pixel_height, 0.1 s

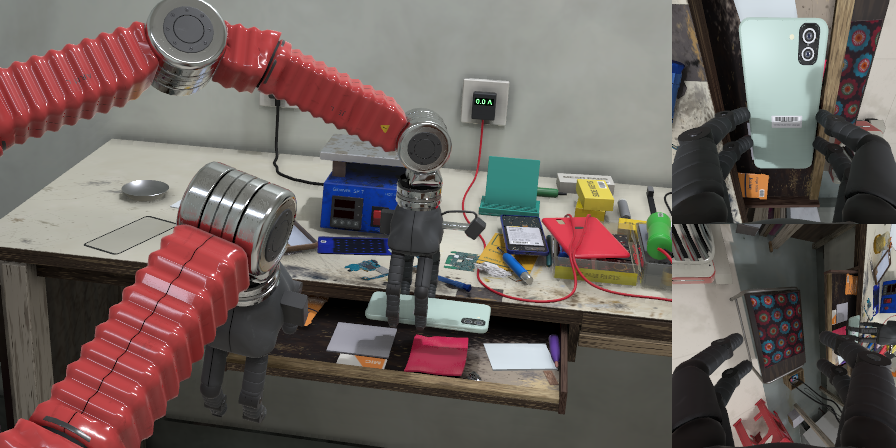R -63 495 888, 2 83 55, 27 -54 80, 85, tips 18 -54 147, 18 48 147, -18 48 147, -18 -48 147. L 122 637 1307, 0 100 -1, -22 -1 -98, 70, tips 18 42 146, 18 -44 146, -18 -44 146, -18 43 146. Camera 712, 1 37 93, 100 -3 0

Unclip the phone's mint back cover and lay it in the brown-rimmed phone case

R266355218519503498484t500508500i500489500m500489500r500511500 L409290107491499504485t500461488i500555480m500556478r500442476
